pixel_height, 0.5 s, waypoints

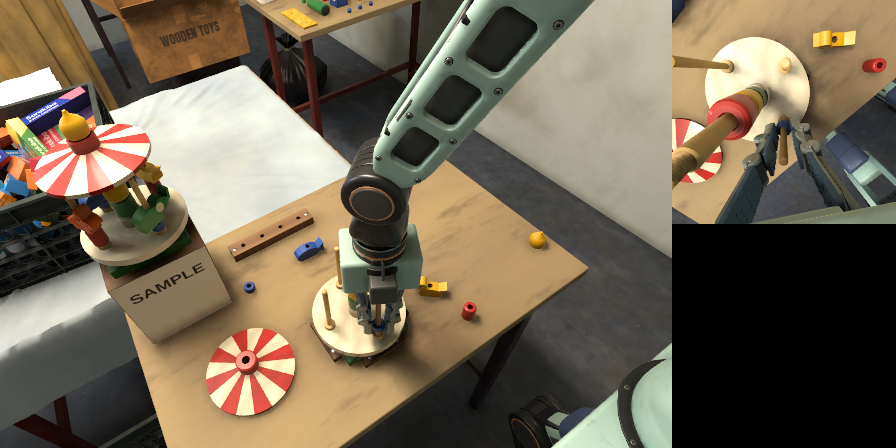R 24 565 306, 0 100 -1, 100 0 4, 19. Base. Camera 656, -5 75 66, 100 7 0

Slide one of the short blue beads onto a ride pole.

R377324074500500500513
